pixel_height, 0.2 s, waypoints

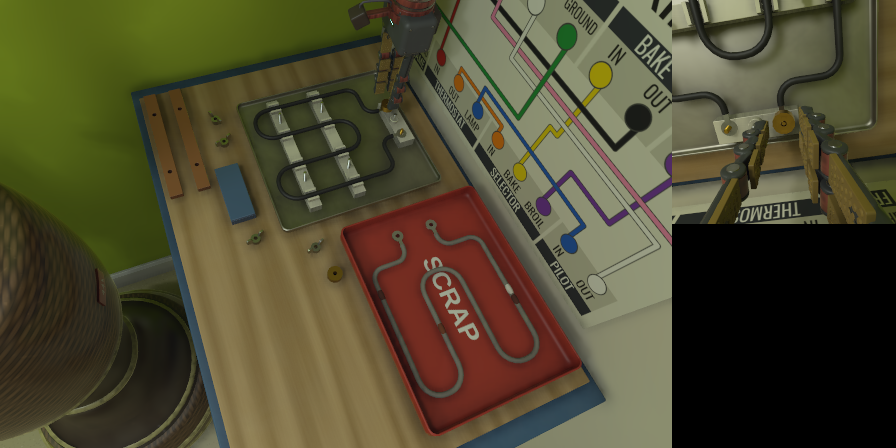R 138 570 557, 1 100 0, -27 0 96, 30. Camera 651, 6 89 44, 100 -7 0

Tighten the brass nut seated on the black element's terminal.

R390090081499443500500
